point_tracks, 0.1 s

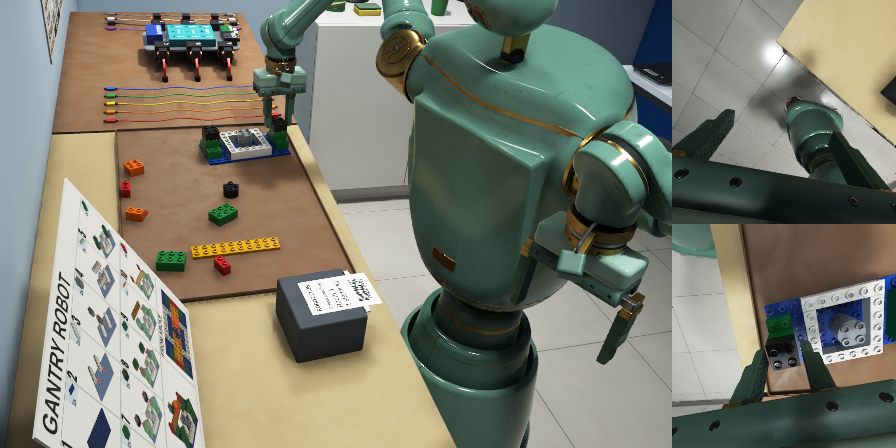R -134 -238 1509, -9 83 56, -90 17 -39, 39. L 265 115 768, -9 82 57, -65 -48 59, 110. Base. Camera 1563, 9 -82 -57
0: (279.3, 70.1, 1.442)
1: (288.9, 118.4, 1.520)
2: (265.1, 121.1, 1.497)
10: (592.6, 238.2, 0.700)
11: (515.5, 290.6, 0.807)
12: (610.0, 353.5, 0.730)
base: (0.000, 0.000, 0.000)

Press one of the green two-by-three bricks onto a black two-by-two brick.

0: (279.6, 61.0, 1.429)
1: (289.3, 110.3, 1.507)
2: (265.2, 112.8, 1.484)
10: (592.6, 238.3, 0.700)
11: (515.5, 290.7, 0.807)
12: (610.0, 353.6, 0.730)
